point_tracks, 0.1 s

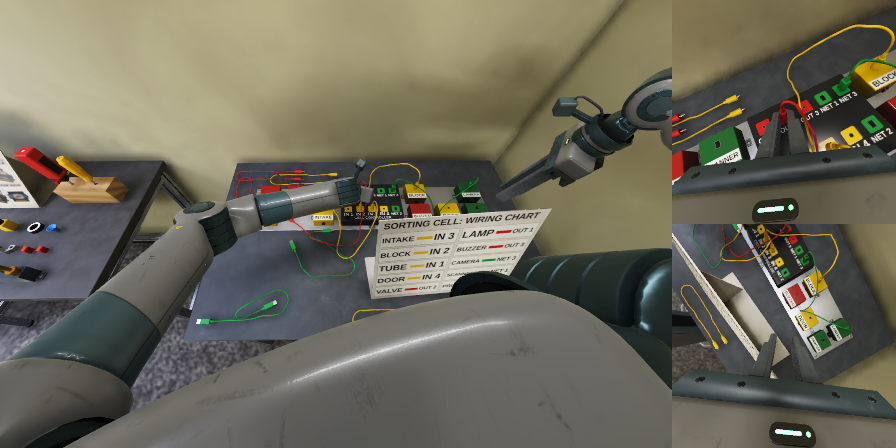R 418 -80 551, -20 38 90, 61 -67 42, 28. L 84 -129 851, 23 -17 96, 95 28 -17, 13. Base. Head -19 58. Camera 1523, 0 -52 -85
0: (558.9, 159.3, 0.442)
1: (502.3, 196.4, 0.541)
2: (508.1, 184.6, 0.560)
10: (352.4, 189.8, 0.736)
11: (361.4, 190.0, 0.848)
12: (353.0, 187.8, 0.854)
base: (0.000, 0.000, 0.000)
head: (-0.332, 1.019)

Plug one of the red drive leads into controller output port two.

0: (558.6, 159.0, 0.443)
1: (502.0, 196.2, 0.541)
2: (507.8, 184.3, 0.561)
10: (352.3, 189.2, 0.735)
11: (363.2, 190.3, 0.846)
12: (351.0, 187.2, 0.854)
